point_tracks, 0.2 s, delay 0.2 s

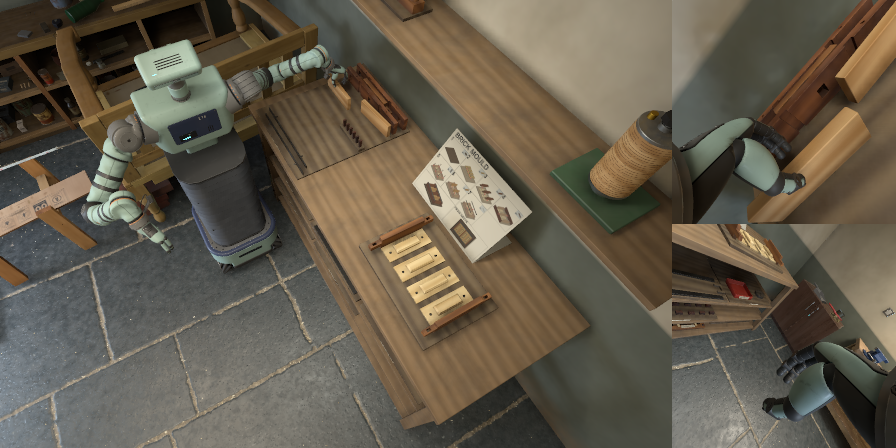R -598 73 1392, 0 50 87, 76 57 -33, 32, tips 13 17 104, 18 62 105, 3 62 105. L 16 -665 1875, 0 49 87, -88 41 -23, 32, tips 13 -17 105, 18 -62 105, 4 -62 106. Base. Camera 1388, 0 -50 -87
0: (150.9, 227.0, 1.288)
1: (160.2, 239.5, 1.400)
2: (169.3, 248.2, 1.383)
3: (0.013, 0.017, 0.104)
4: (0.018, 0.062, 0.105)
5: (0.003, 0.062, 0.105)
10: (338.6, 61.0, 1.770)
11: (333.5, 84.3, 1.869)
12: (343.2, 80.7, 1.881)
13: (0.013, -0.017, 0.105)
14: (0.018, -0.062, 0.105)
15: (0.004, -0.062, 0.106)
base: (0.000, 0.000, 0.000)

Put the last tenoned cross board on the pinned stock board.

0: (151.0, 227.1, 1.288)
1: (160.2, 239.6, 1.400)
2: (169.3, 248.3, 1.383)
4: (0.019, 0.063, 0.105)
10: (345.3, 49.1, 1.775)
11: (340.0, 73.1, 1.873)
12: (349.8, 69.5, 1.885)
14: (0.018, -0.061, 0.105)
